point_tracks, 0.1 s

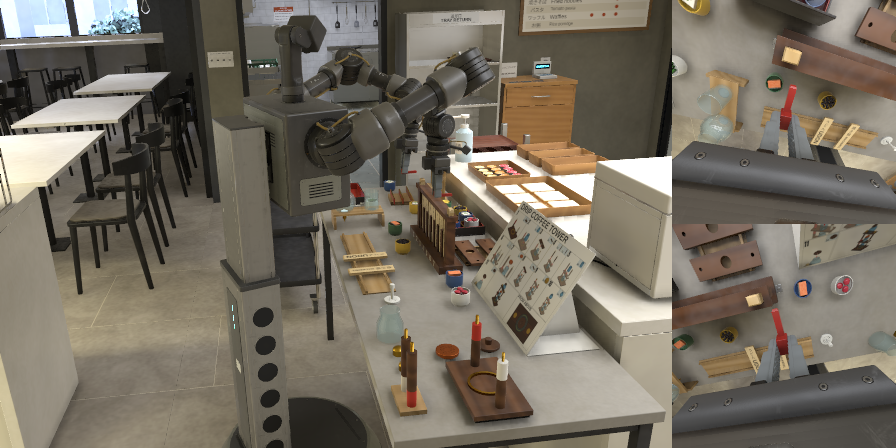R 308 -96 1881, 3 94 34, 12 33 -94, 13. L 248 -199 2240, -8 95 32, 17 33 -93, 13. Base. Camera 855, -3 -94 -35
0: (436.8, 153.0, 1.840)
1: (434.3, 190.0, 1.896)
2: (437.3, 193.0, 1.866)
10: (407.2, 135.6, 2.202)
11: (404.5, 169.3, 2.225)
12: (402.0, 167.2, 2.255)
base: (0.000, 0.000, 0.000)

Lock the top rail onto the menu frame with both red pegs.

0: (431.9, 162.1, 1.880)
1: (430.1, 198.6, 1.930)
2: (431.9, 200.5, 1.912)
10: (408.7, 143.8, 2.222)
11: (405.3, 176.6, 2.252)
12: (404.1, 175.1, 2.271)
